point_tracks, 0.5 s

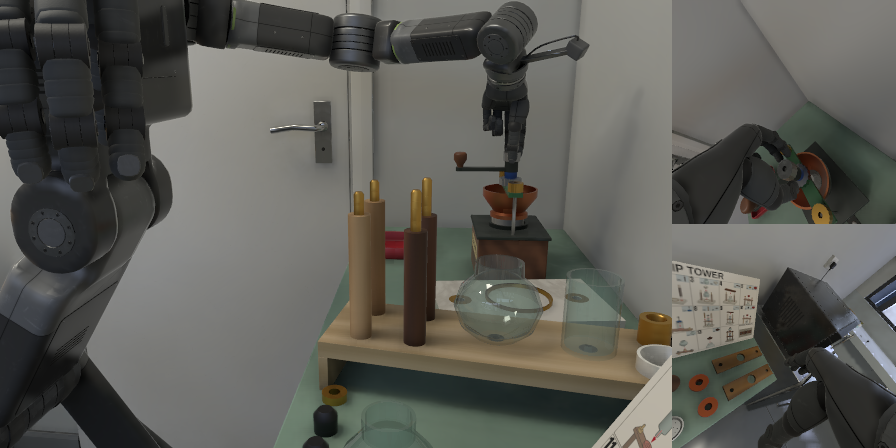R -109 -42 276, 2 96 27, 36 24 -90, 96, tips 15 -12 123, 21 106 124, 4 106 125, -13 107 122, -28 104 102. L 310 -126 1005, 4 96 26, -30 26 -92, 35, tips 15 -22 125, 24 -72 125, 6 -72 126, -10 -40 66, -22 -39 59. Base. Camera 377, -3 -96 -26
0: (71.2, -148.7, 0.244)
1: (106.8, 124.4, 0.328)
2: (108.6, 149.8, 0.224)
3: (0.015, -0.012, 0.123)
4: (0.021, 0.106, 0.124)
5: (0.004, 0.106, 0.125)
6: (-0.013, 0.107, 0.122)
7: (-0.028, 0.104, 0.102)
10: (515.4, 80.6, 0.973)
11: (511.8, 153.6, 0.979)
12: (512.4, 149.0, 1.030)
13: (0.015, -0.022, 0.125)
14: (0.024, -0.072, 0.125)
15: (0.006, -0.072, 0.126)
16: (-0.010, -0.040, 0.066)
17: (-0.022, -0.039, 0.059)
base: (0.000, 0.000, 0.000)

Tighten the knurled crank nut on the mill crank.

0: (71.9, -149.1, 0.244)
1: (107.3, 124.1, 0.328)
2: (109.4, 149.4, 0.224)
10: (515.5, 80.8, 0.973)
11: (514.6, 152.6, 0.991)
12: (508.3, 150.2, 1.019)
13: (0.015, -0.030, 0.125)
14: (0.024, -0.063, 0.126)
15: (0.006, -0.063, 0.126)
17: (-0.021, -0.039, 0.060)
